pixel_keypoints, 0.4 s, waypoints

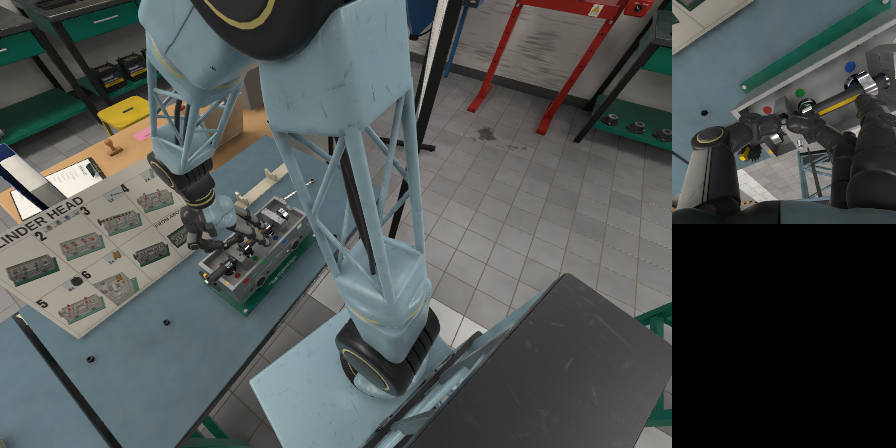R -290 55 752, -1 61 79, 92 -30 24, 5, tips 0 -15 158, 30 100 174, 0 13 161, -30 99 175. Base. Camera 779, 0 -61 -79

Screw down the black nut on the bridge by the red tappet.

R374486500383533499396526501t500498500i500501500m500502500r500500500 B500500500
